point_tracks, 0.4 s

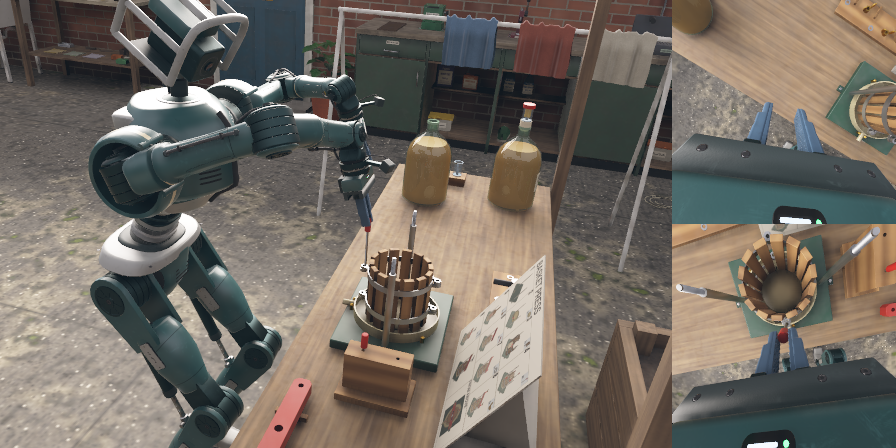R 73 -11 1390, 22 91 37, -30 42 -86, 14. L 89 -197 1667, 35 79 51, 4 53 -85, 32. Base. Camera 913, 5 -88 -46
0: (355.6, 171.3, 1.346)
1: (367.6, 215.6, 1.404)
2: (363.9, 221.4, 1.376)
10: (351.9, 117.4, 1.606)
11: (366.9, 158.1, 1.645)
12: (365.4, 150.3, 1.689)
base: (0.000, 0.000, 0.000)

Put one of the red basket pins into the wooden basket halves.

0: (354.9, 175.0, 1.351)
1: (366.2, 220.1, 1.403)
2: (364.0, 223.6, 1.386)
10: (352.0, 117.4, 1.606)
11: (366.9, 158.1, 1.645)
12: (365.4, 150.4, 1.689)
